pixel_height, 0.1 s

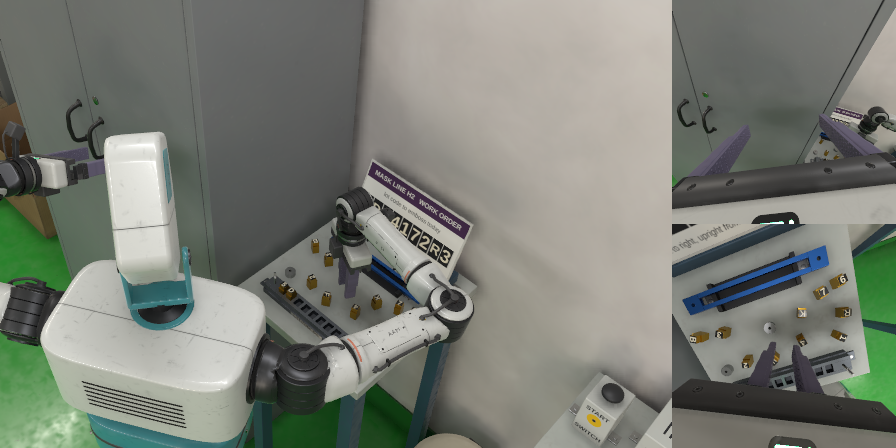R 92 1334 1100, 0 100 0, 32 0 -95, 30. L -404 1001 1134, 57 37 73, 81 -34 -47, 128. Base. Camera 1405, 4 72 70, 100 -5 0

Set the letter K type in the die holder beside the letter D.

R357285071499548500500 L104156404 B500500500
